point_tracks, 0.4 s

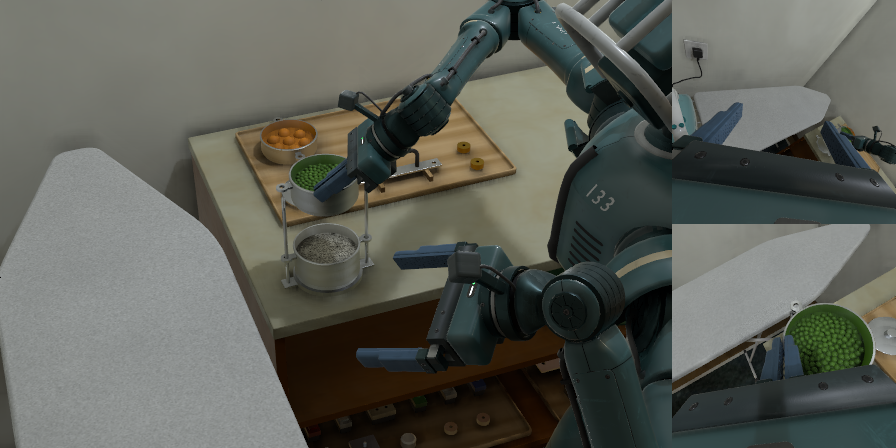R -19 -51 1720, -71 55 44, 1 -61 79, 4. L 54 84 1128, -80 7 59, 33 -77 54, 110. Base. Camera 1199, -2 -80 -60
0: (379.4, 144.3, 1.668)
1: (322.2, 194.2, 1.711)
2: (322.5, 185.0, 1.730)
10: (494.5, 303.1, 1.057)
11: (408.0, 255.6, 1.163)
12: (368.6, 360.7, 1.093)
base: (0.000, 0.000, 0.000)

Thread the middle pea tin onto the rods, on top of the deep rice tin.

0: (380.6, 150.0, 1.666)
1: (323.3, 199.2, 1.710)
2: (323.5, 191.5, 1.726)
10: (494.7, 303.3, 1.057)
11: (408.1, 255.7, 1.163)
12: (368.7, 360.9, 1.093)
